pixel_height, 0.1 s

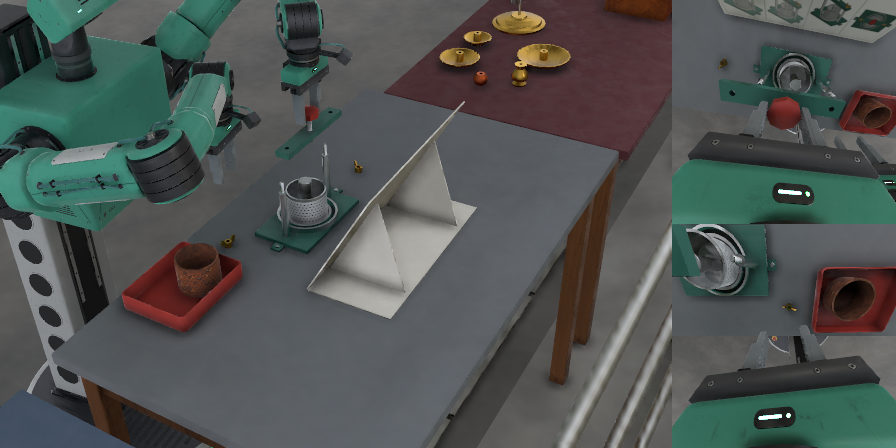R -278 1022 1592, 1 100 0, -36 0 -93, 46. L -103 954 1699, 0 100 0, -52 0 -85, 47. Camera 1212, -3 59 81, 100 5 0

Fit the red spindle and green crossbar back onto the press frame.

R220185154500455501500 L301122248500500500490
